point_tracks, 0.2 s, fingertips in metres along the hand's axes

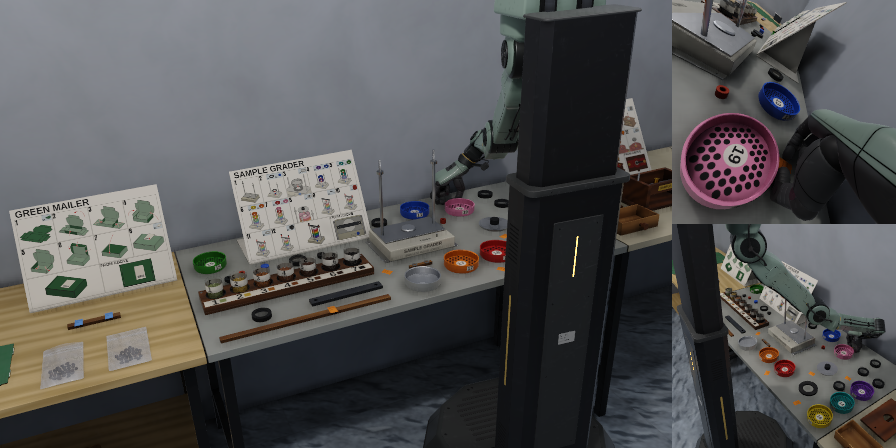R 406 -71 2353, 3 90 43, -100 5 -3, 5, tips 22 38 128, 24 71 130, 8 53 78, -14 51 70. Base. Camera 957, -6 -90 -42
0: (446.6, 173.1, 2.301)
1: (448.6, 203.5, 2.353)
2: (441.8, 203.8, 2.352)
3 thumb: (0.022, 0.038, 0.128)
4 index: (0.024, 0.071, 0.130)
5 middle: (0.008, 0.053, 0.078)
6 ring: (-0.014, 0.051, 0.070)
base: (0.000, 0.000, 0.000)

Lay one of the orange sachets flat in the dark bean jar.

0: (446.7, 172.2, 2.298)
1: (448.2, 202.6, 2.350)
2: (442.4, 202.9, 2.349)
3 thumb: (0.022, 0.040, 0.128)
4 index: (0.024, 0.068, 0.129)
5 middle: (0.008, 0.053, 0.080)
